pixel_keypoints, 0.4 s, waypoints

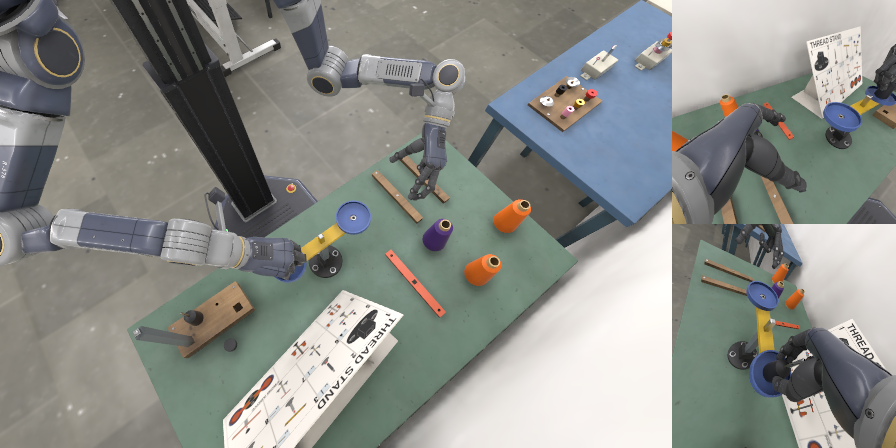R -115 80 727, 8 37 93, 99 -10 -4, 23, tips 15 28 123, 24 67 125, 6 67 125, -10 40 63, -21 39 56. L 168 -116 808, -55 53 64, -38 -85 38, 96, tips 15 11 124, 24 -103 125, 6 -104 125, -10 -40 66, -22 -39 60. Base. Camera 900, -1 -40 -92

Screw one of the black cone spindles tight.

R434528500444547504453558496t503518495i498490498m499490497r500500496l500500496 L604378500556401500578457500t500499500i500498500m500500500r500500500l500500500 B500500500
